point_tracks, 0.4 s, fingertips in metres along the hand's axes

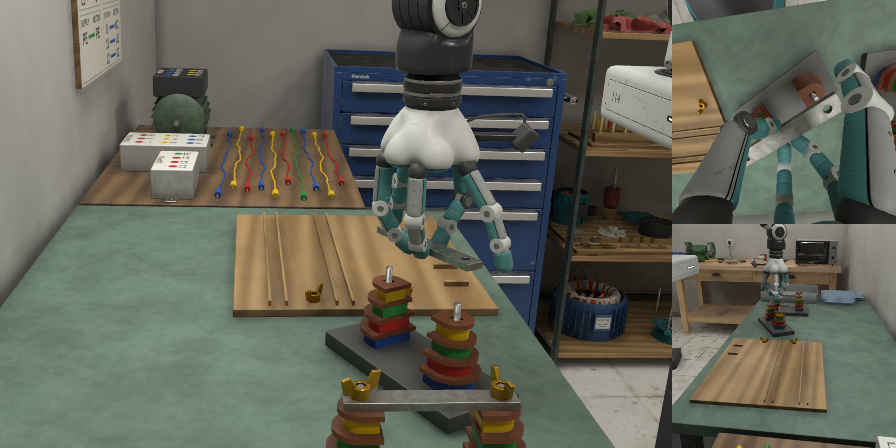R 96 19 886, -1 95 31, -83 16 -53, 18, tips 0 -19 146, 89 -29 145, 10 13 145, -9 13 146, -89 -29 145. Base. Camera 451, 4 -95 -31
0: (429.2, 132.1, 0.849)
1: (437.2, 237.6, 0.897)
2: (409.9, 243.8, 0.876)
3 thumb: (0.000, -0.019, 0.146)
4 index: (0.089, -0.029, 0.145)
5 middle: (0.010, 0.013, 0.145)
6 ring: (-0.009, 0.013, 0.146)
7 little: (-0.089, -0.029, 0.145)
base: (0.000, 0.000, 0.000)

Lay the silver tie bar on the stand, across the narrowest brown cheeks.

0: (422.5, 160.0, 0.857)
1: (427.9, 263.7, 0.902)
2: (411.1, 268.2, 0.890)
3 thumb: (0.000, -0.002, 0.135)
4 index: (0.090, -0.030, 0.145)
5 middle: (0.011, 0.001, 0.139)
6 ring: (-0.011, 0.001, 0.141)
